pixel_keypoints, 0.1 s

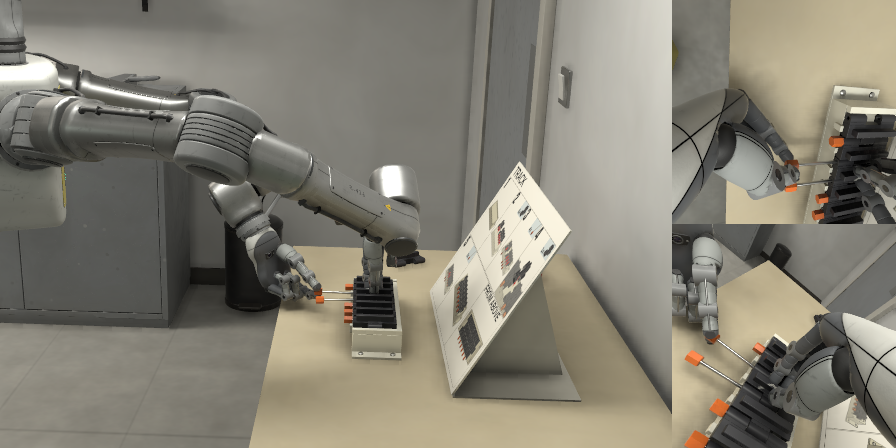R 67 108 1625, -3 94 33, -3 -33 94, 3, tips 17 40 134, 26 60 136, 7 59 135, -11 47 60. L -39 119 1652, 71 46 -53, 6 -79 -60, 0, tips 17 -39 134, 18 -59 135, 7 -48 69, -11 -46 61. Base. Camera 645, 2 -96 -30

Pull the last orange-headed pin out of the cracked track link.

R540494500537592502536587498t500516494i498490496m499494497r500500500 L424549500468591500468603500t504468485i506530484m500499499r500500500 B500500500
